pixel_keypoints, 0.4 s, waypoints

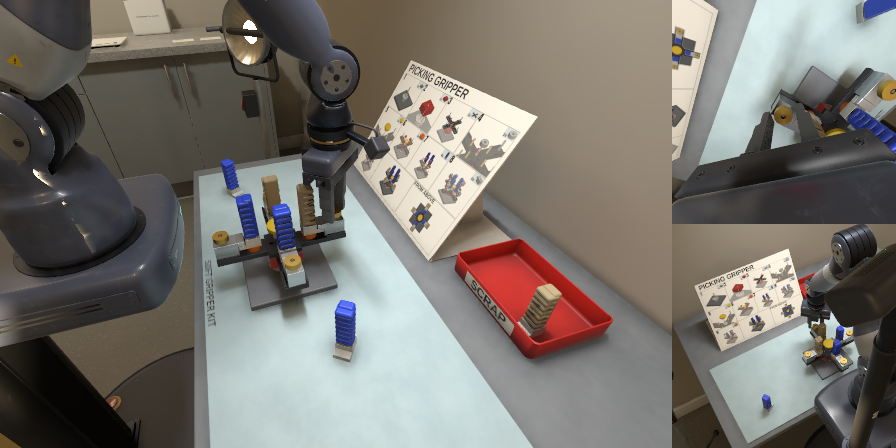R -4 -26 594, 2 79 61, -40 56 -72, 33. Base. Camera 466, -3 -80 -61

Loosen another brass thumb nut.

R494378500512472477482479524 B500500500
